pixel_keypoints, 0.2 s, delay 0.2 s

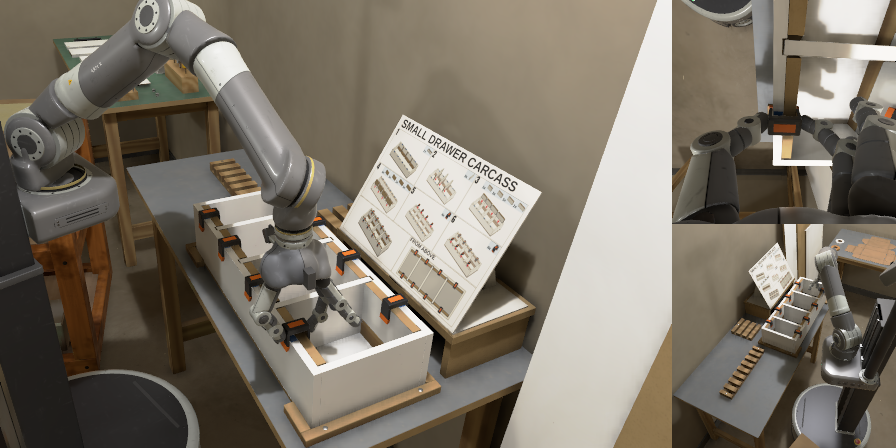R -71 176 1042, -2 86 51, 88 -23 42, 37, tips 0 -31 175, 30 95 177, 0 29 177, -30 103 173. Base. Camera 835, 5 -86 -50

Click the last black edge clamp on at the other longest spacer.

R457580511447669513468659507t500528489i500500500m500458481r500505497 B500500500
